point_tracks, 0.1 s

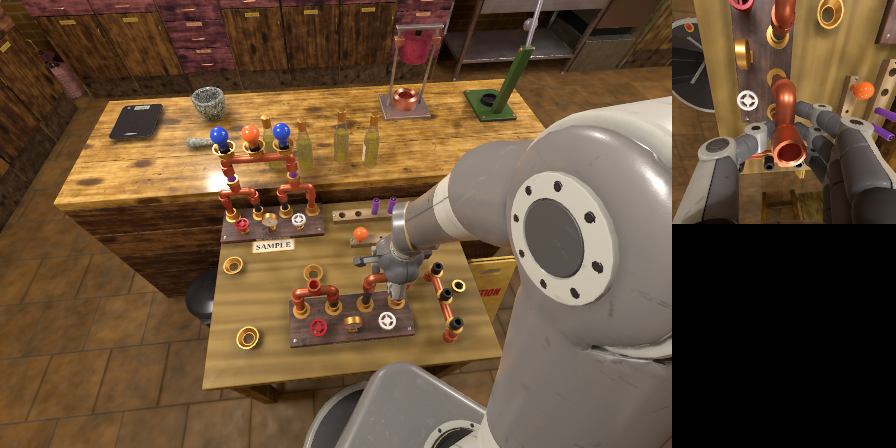R 136 133 775, -2 47 88, -10 -88 47, 19, tips 0 -21 175, 30 21 178, 0 21 178, -30 21 178. Base. Head 32 55. Camera 922, 0 -57 -82
0: (398.1, 258.0, 0.669)
1: (390.1, 282.8, 0.766)
2: (387.3, 268.1, 0.784)
3: (0.000, -0.021, 0.175)
4: (0.030, 0.021, 0.178)
5: (0.000, 0.021, 0.178)
6: (-0.030, 0.021, 0.178)
base: (0.000, 0.000, 0.000)
head: (0.563, 0.965)

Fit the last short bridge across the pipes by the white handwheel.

0: (397.5, 258.9, 0.670)
1: (389.3, 280.6, 0.770)
2: (387.5, 271.4, 0.782)
3: (0.000, 0.007, 0.162)
4: (0.030, 0.005, 0.172)
5: (0.000, 0.004, 0.172)
6: (-0.030, 0.005, 0.172)
head: (0.561, 0.965)
